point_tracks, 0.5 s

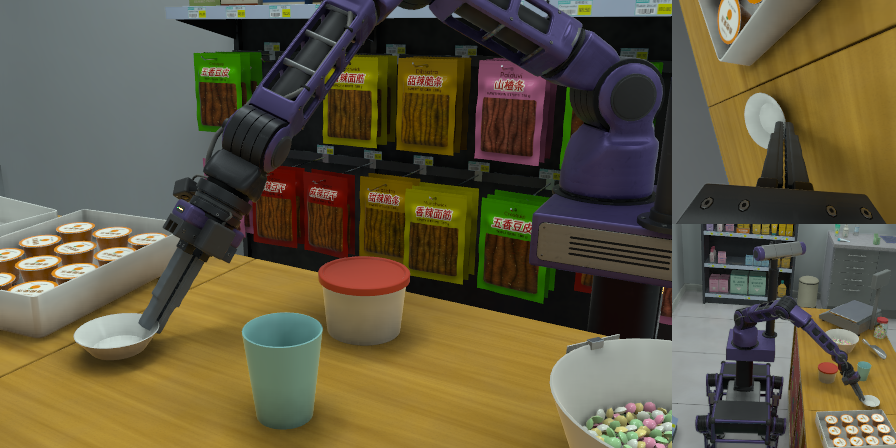R -212 111 789, -48 87 -9, 66 43 62, 2. Camera 361, 0 -96 -29
0: (204.4, 228.7, 0.800)
1: (145.0, 315.6, 0.782)
2: (160.7, 322.1, 0.796)

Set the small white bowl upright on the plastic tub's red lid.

0: (249.6, 166.7, 0.806)
1: (201.6, 256.6, 0.780)
2: (213.9, 262.4, 0.795)
